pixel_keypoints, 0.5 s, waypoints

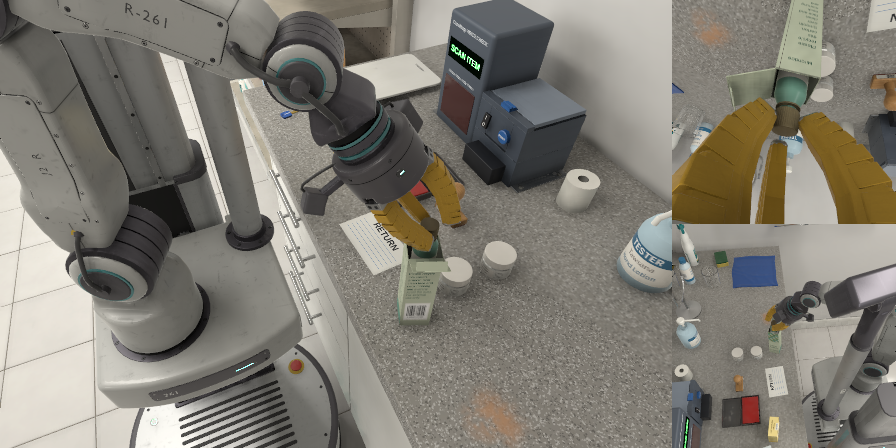R 114 2 518, 58 57 58, -37 -45 81, 24. Camera 582, -4 -68 -73

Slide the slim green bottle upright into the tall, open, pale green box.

R542420525602527527585504518
